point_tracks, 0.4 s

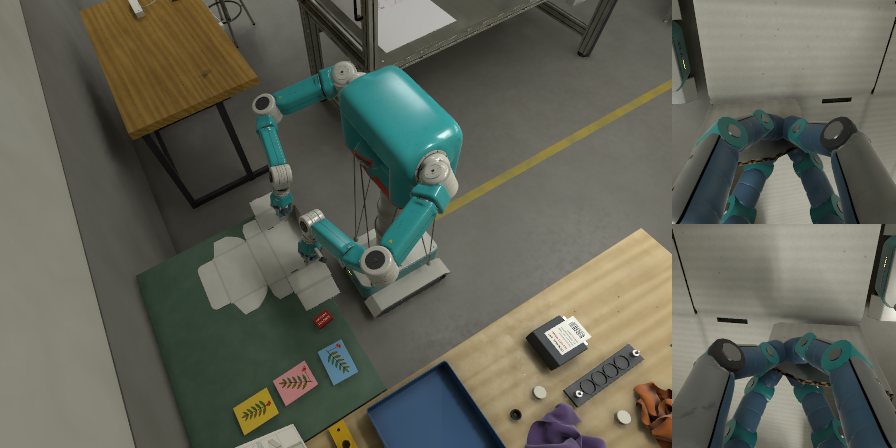R -213 -45 1609, -9 60 80, 95 30 -11, 0, tips 0 -6 121, 7 0 122, 0 7 123, -7 0 123. L -99 123 1498, -11 60 79, -23 76 -61, 1, tips 0 6 122, 7 0 122, 0 -8 123, -8 0 124. Base. Camera 1396, -9 -51 -86
0: (280.2, 191.5, 1.513)
1: (278.2, 210.8, 1.610)
2: (283.0, 212.4, 1.608)
3: (0.000, -0.006, 0.121)
4: (0.007, 0.000, 0.122)
5: (0.000, 0.007, 0.123)
6: (-0.007, 0.000, 0.123)
10: (309.8, 237.7, 1.404)
11: (307.0, 259.0, 1.492)
12: (308.5, 254.5, 1.505)
13: (0.000, 0.006, 0.122)
14: (0.007, 0.000, 0.122)
15: (0.000, -0.008, 0.123)
16: (-0.008, 0.000, 0.124)
base: (0.000, 0.000, 0.000)

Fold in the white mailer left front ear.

0: (280.6, 191.1, 1.514)
1: (278.0, 210.3, 1.611)
2: (283.1, 212.1, 1.609)
3: (0.000, -0.008, 0.122)
4: (0.009, 0.000, 0.122)
5: (0.000, 0.009, 0.123)
6: (-0.009, 0.000, 0.123)
10: (310.0, 237.4, 1.405)
11: (307.0, 259.2, 1.492)
12: (308.6, 254.4, 1.505)
13: (0.000, 0.008, 0.123)
14: (0.009, 0.000, 0.122)
15: (0.000, -0.010, 0.123)
16: (-0.009, 0.000, 0.124)
